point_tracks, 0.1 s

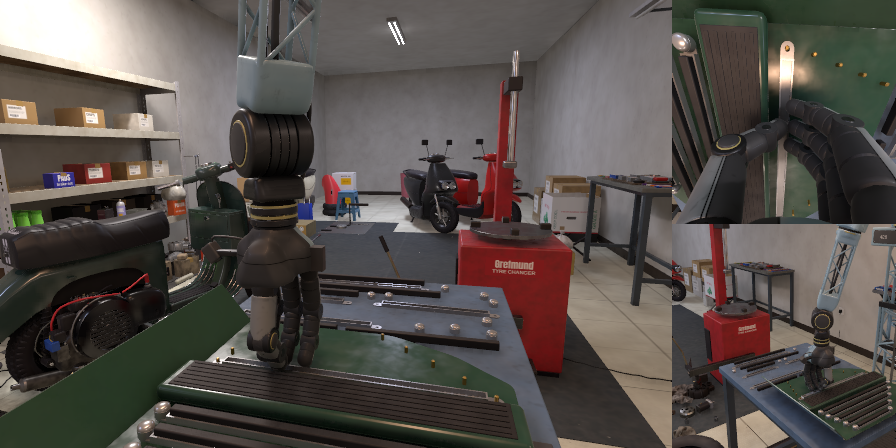R -75 174 541, 2 98 18, 28 -18 94, 0, tips 0 -7 173, 30 11 177, 0 15 178, -30 11 177. Camera 1142, -2 -98 -18
0: (275.8, 266.5, 0.520)
1: (276.5, 356.1, 0.532)
2: (282.6, 348.9, 0.551)
3: (0.000, -0.007, 0.173)
4: (0.030, 0.011, 0.177)
5: (0.000, 0.015, 0.178)
6: (-0.030, 0.011, 0.177)

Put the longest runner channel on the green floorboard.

0: (275.7, 268.1, 0.520)
1: (276.2, 357.5, 0.532)
2: (282.2, 350.3, 0.551)
3: (0.000, 0.008, 0.164)
4: (0.030, -0.003, 0.170)
5: (0.000, 0.014, 0.179)
6: (-0.030, 0.002, 0.173)
